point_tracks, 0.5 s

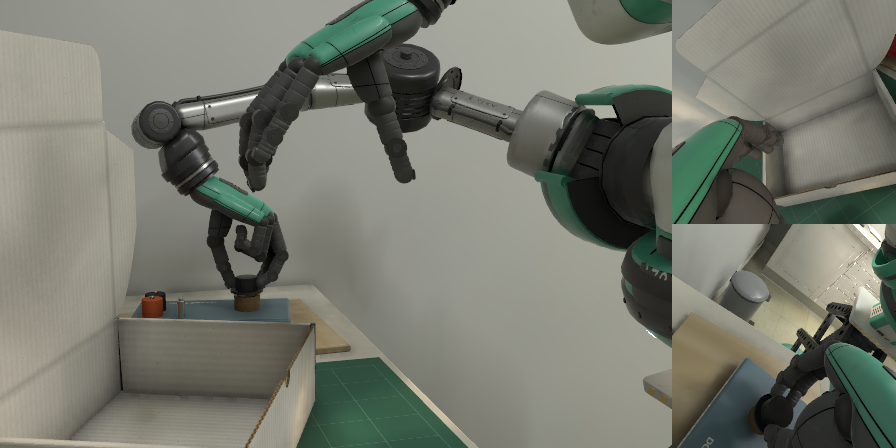R -115 68 1010, 1 99 16, 99 -3 15, 23, tips 14 27 124, 24 65 125, 5 65 125, -10 43 56, -22 42 51. L -4 -42 620, 1 99 16, 99 -4 16, 96, tips 15 12 123, 21 -106 124, 4 -106 125, -13 -107 122, -28 -104 102. Base. Camera 296, -1 -99 -15
0: (242.8, 183.0, 0.991)
1: (228.4, 276.8, 1.007)
2: (262.0, 275.4, 1.013)
3: (0.014, 0.027, 0.124)
4: (0.024, 0.065, 0.125)
5: (0.005, 0.065, 0.125)
6: (-0.010, 0.043, 0.056)
7: (-0.022, 0.042, 0.051)
10: (328.1, 12.6, 0.602)
11: (401.8, 167.4, 0.630)
12: (256.4, 171.3, 0.611)
13: (0.015, 0.012, 0.123)
14: (0.021, -0.106, 0.124)
15: (0.004, -0.106, 0.125)
16: (-0.013, -0.107, 0.122)
17: (-0.028, -0.104, 0.102)
base: (0.000, 0.000, 0.000)

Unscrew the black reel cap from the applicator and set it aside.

0: (244.4, 181.7, 0.991)
1: (232.7, 271.5, 1.029)
2: (260.2, 278.3, 0.990)
3: (0.015, 0.020, 0.124)
4: (0.023, 0.072, 0.125)
5: (0.005, 0.071, 0.125)
6: (-0.010, 0.042, 0.059)
7: (-0.021, 0.040, 0.053)
10: (329.4, 12.0, 0.601)
11: (402.9, 167.0, 0.629)
12: (257.5, 170.8, 0.611)
